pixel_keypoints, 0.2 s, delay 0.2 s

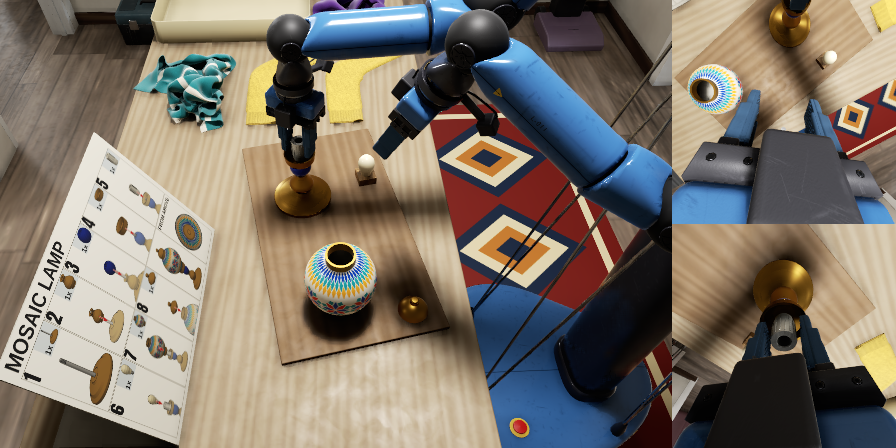R -71 -149 1011, 0 63 77, -90 -33 27, 38. L 92 -136 835, -35 37 86, 59 -62 51, 56. Base. Camera 848, 0 -63 -78

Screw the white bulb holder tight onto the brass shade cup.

R458304499475374516448389483 L596303500 B500500500
